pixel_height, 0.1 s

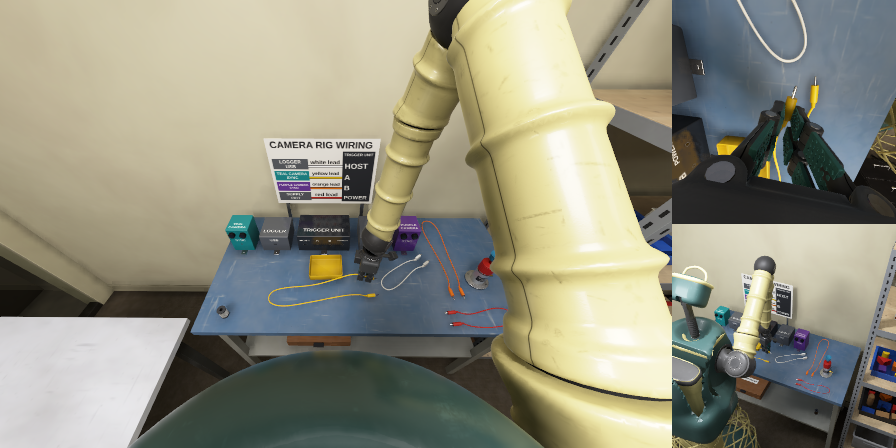R 104 702 430, -4 100 9, -21 7 -98, 11. Base. Camera 781, 0 72 70, 100 0 0

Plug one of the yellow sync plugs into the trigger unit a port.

R364271094507530508489 B500500500
